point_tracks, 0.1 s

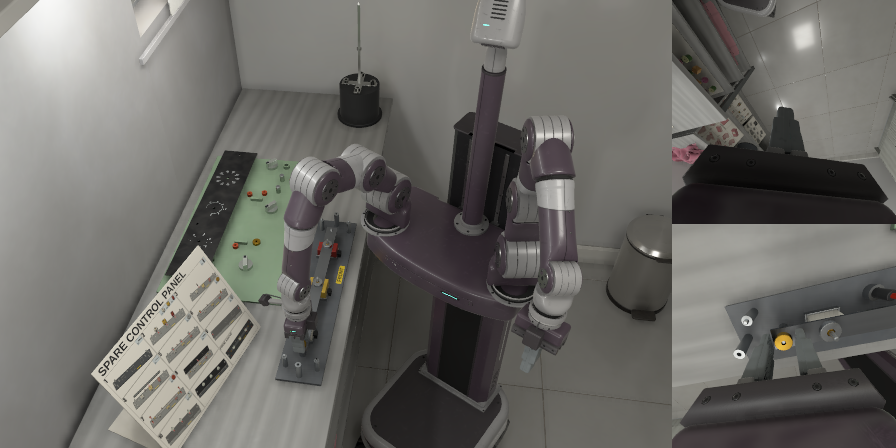R -90 302 1742, 4 71 70, 20 -69 70, 32. L 389 283 1372, -11 82 56, 78 42 -47, 0. Base. Camera 2309, -3 -72 -69
0: (296.5, 311.5, 1.659)
1: (297.6, 348.9, 1.724)
2: (302.4, 332.4, 1.761)
10: (543.4, 318.8, 1.305)
11: (531.4, 365.3, 1.367)
12: (522.4, 360.2, 1.377)
base: (0.000, 0.000, 0.000)

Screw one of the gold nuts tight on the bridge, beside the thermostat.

0: (296.2, 311.5, 1.659)
1: (302.7, 348.6, 1.725)
2: (297.3, 332.8, 1.761)
10: (543.5, 318.9, 1.305)
11: (531.5, 365.4, 1.367)
12: (522.5, 360.3, 1.376)
